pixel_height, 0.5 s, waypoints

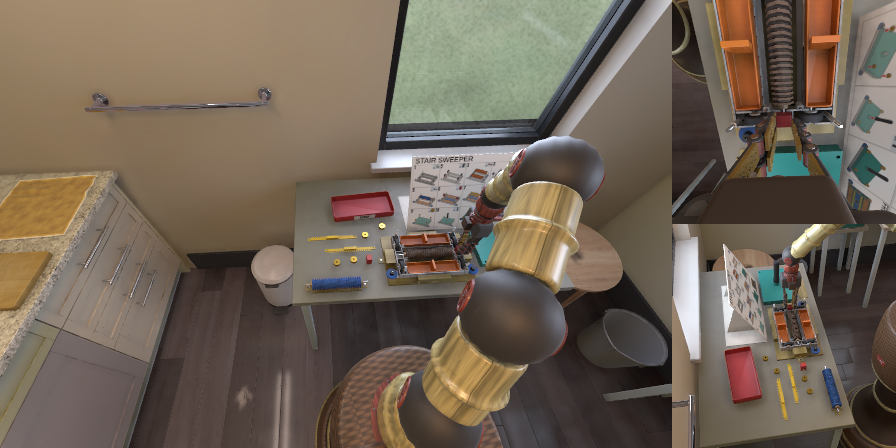R 462 877 557, 0 100 0, -6 0 100, 23. Base. Camera 951, 0 80 60, 100 0 0

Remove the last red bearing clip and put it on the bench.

R466232153500500500489
